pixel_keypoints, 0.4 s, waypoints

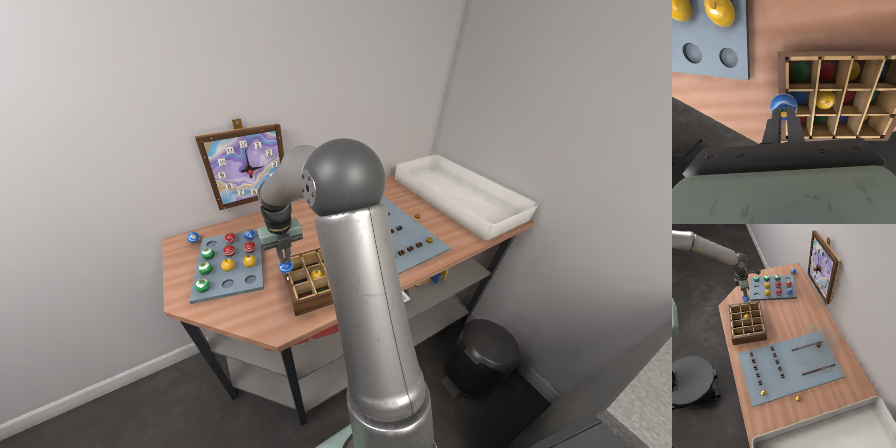R -153 102 777, 0 78 62, 90 -27 35, 8. Camera 703, 0 -78 -62

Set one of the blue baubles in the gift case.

R458509512459556514465553509
